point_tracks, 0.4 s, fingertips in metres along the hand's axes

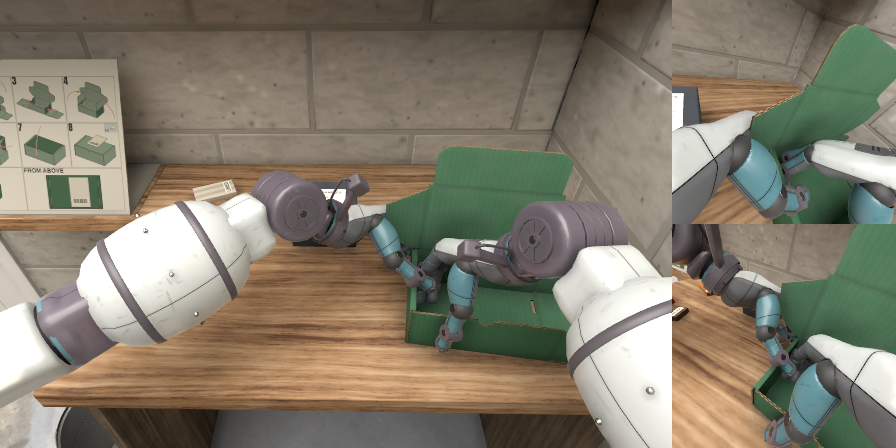R 148 134 654, -28 83 48, -11 -53 84, 76, tips 22 5 153, 30 100 155, 7 102 152. L 138 75 685, 67 74 12, -34 45 -82, 43, tips 37 -16 151, 22 -103 155, 9 -56 85. Base. Camera 1379, -1 -76 -65
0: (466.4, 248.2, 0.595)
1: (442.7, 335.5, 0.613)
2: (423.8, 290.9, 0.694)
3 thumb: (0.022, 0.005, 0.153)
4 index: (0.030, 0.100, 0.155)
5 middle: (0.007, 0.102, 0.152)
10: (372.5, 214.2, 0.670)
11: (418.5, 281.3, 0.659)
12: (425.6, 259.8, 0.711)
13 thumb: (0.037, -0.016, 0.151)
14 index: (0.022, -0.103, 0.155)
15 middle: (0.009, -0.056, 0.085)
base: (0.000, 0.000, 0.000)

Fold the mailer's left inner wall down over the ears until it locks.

0: (462.8, 254.2, 0.610)
1: (438.8, 337.3, 0.627)
2: (422.7, 301.8, 0.697)
3 thumb: (0.022, 0.015, 0.154)
4 index: (0.029, 0.099, 0.155)
5 middle: (0.006, 0.103, 0.154)
10: (372.8, 214.2, 0.679)
11: (412.6, 285.1, 0.662)
12: (424.1, 262.2, 0.718)
13 thumb: (0.023, -0.009, 0.153)
14 index: (0.021, -0.105, 0.155)
15 middle: (0.009, -0.054, 0.091)
